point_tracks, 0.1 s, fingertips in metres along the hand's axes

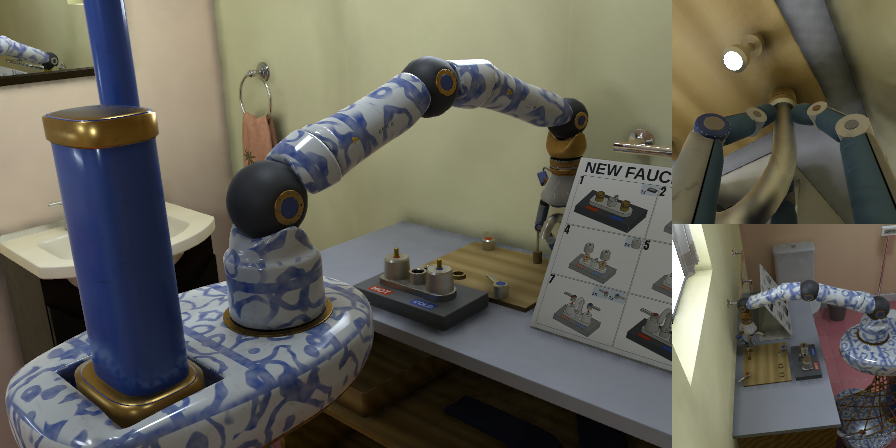R 448 42 1355, 9 94 32, 95 2 -33, 17, tips 0 -16 147, 14 8 147, -15 8 147. Base. Camera 539, -7 -95 -30
0: (564.9, 185.7, 1.316)
1: (554.3, 244.3, 1.361)
2: (574.2, 244.8, 1.349)
3 thumb: (0.000, -0.016, 0.147)
4 index: (0.014, 0.008, 0.147)
5 middle: (-0.015, 0.008, 0.147)
base: (0.000, 0.000, 0.000)

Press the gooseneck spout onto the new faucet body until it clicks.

0: (565.0, 185.7, 1.316)
1: (558.7, 244.4, 1.358)
2: (569.8, 244.7, 1.352)
4 index: (0.010, 0.006, 0.147)
5 middle: (-0.013, 0.007, 0.147)
